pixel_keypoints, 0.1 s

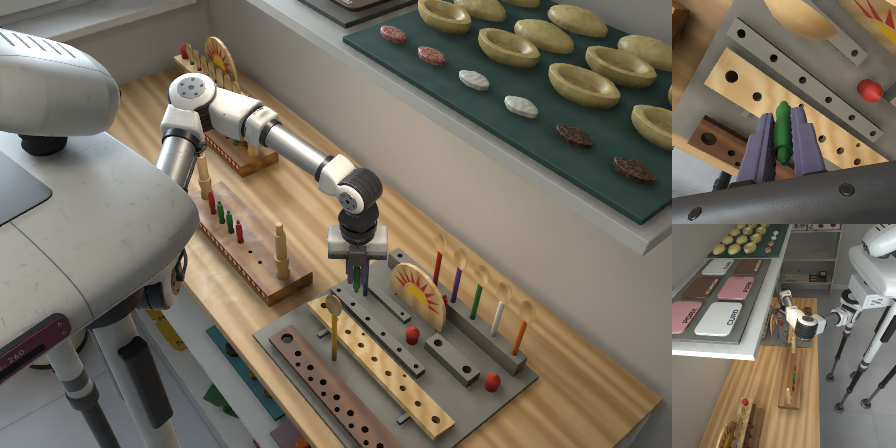R 42 105 1264, 0 73 68, 100 2 -3, 14. Base. Camera 1101, 0 -72 -69

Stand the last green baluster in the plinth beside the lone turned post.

R501482525495547523505546524 B500500500
